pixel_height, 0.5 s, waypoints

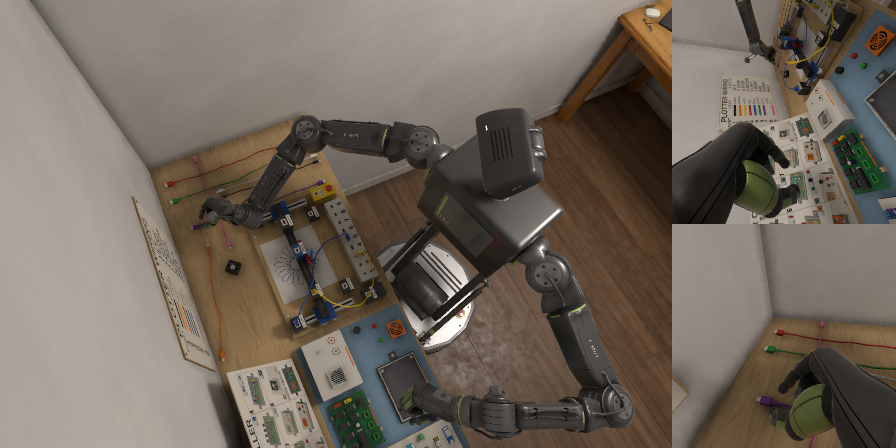R -378 1377 576, -59 77 -24, -38 0 92, 9, tips 15 30 124, 15 64 126, 7 43 75, -10 40 66, -21 39 59. L 207 1178 6, -51 75 -43, 64 0 -77, 12, tips 15 -28 125, 15 -66 126, 7 -43 74, -10 -40 66, -21 -39 60. Base. Camera 1424, 3 92 38, 100 -3 0

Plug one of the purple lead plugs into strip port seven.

R197225010499493500499t499499500i500501500m500500500l499500500 L407413246t500500500i500500500m499500499r500499499l499500499 B500500500
